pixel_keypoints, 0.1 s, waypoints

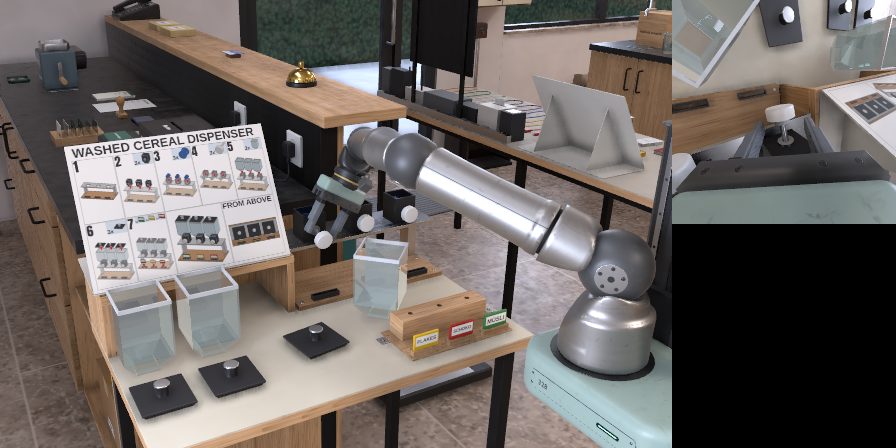R -35 17 1660, -44 89 10, -76 -31 -57, 56. Base. Camera 809, 0 -93 -38

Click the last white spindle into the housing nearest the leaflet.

R510444493500521494474507494 B500500500
